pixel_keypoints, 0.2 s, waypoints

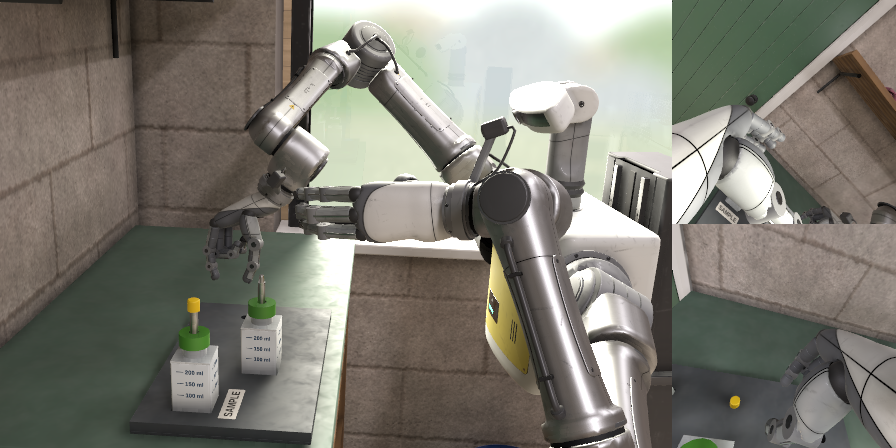R -179 83 1274, -7 100 1, -94 -7 33, 27, tips 14 20 134, 17 79 136, 6 47 80, -11 44 71. L 17 -38 915, -43 -13 90, 90 -19 40, 104, tips 9 10 133, 25 -112 135, 7 -113 135, -11 -113 131. Camera 1466, 3 -96 -29

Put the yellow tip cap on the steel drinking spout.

R389493511395598506372596501t501505500i500497500m500500500r500500500 L562468500556440500467465500
